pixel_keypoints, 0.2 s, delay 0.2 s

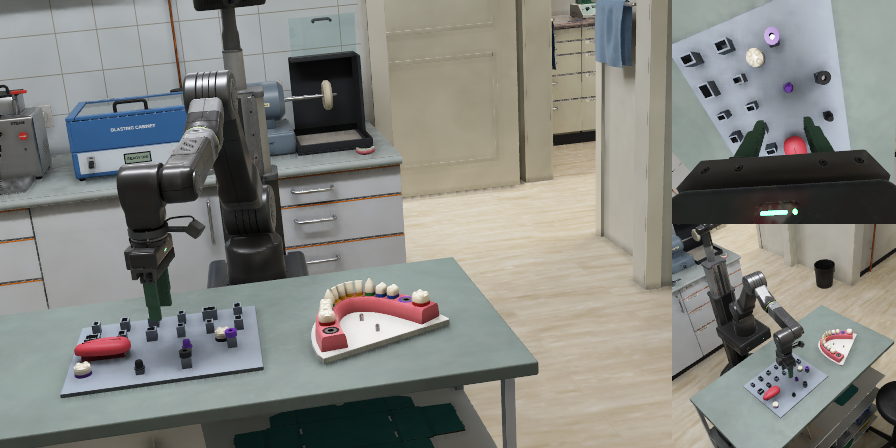R -313 147 1603, 9 95 30, -9 31 -95, 55. Base. Camera 1567, -8 -95 -30

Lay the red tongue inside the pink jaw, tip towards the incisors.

R265542499279624499272649498 B500500500
